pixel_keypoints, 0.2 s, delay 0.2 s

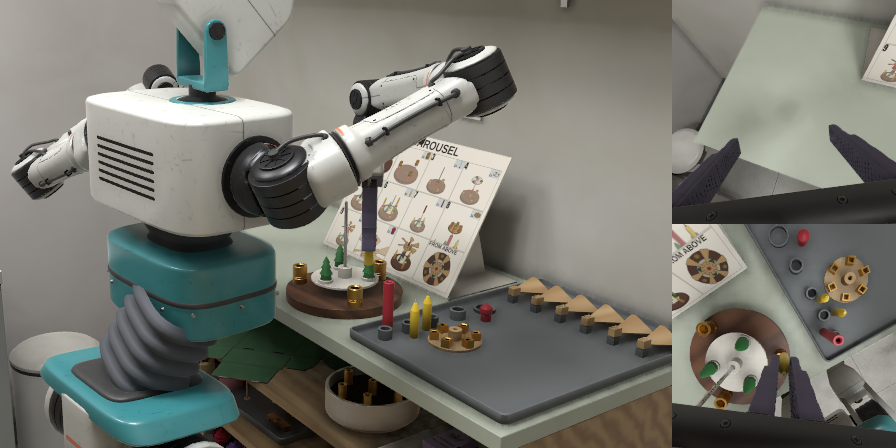R 59 33 1605, -1 96 28, -8 28 -96, 14. L -295 -99 1981, 23 71 66, 88 15 -46, 128. Base. Camera 618, 2 -96 -28

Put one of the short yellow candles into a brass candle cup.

R483414520483507518482514522 L348368500 B500500500
